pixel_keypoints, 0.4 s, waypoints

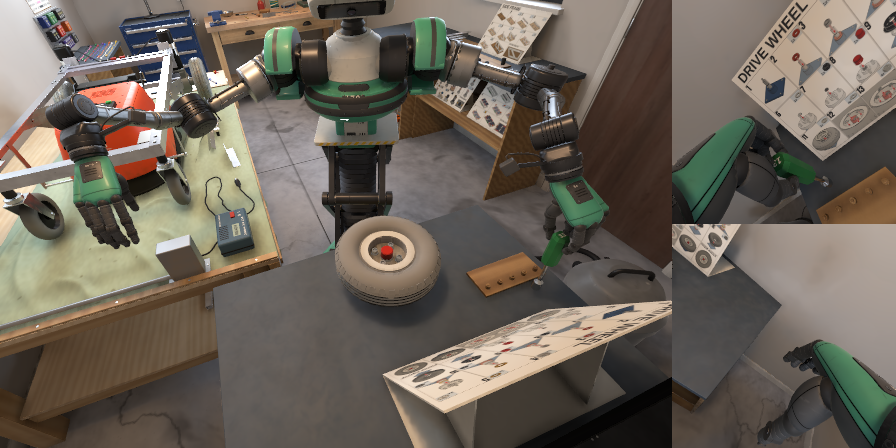R -418 -5 644, 7 72 68, 39 61 -69, 95, tips 15 -8 124, 21 102 126, 4 102 125, -12 103 122, -27 100 104. L 454 38 637, 19 69 70, -29 -64 71, 16, tips 15 -24 124, 15 -66 125, 7 -44 71, -10 -40 63, -21 -39 57. Base. Camera 690, -7 -72 -69

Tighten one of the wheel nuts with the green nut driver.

R263422500299470503295523497t500499500i500501499m500500500l500501499 L752447486720513477728524493t500497499i500502499m500500500r500500500l500500500 B500500500
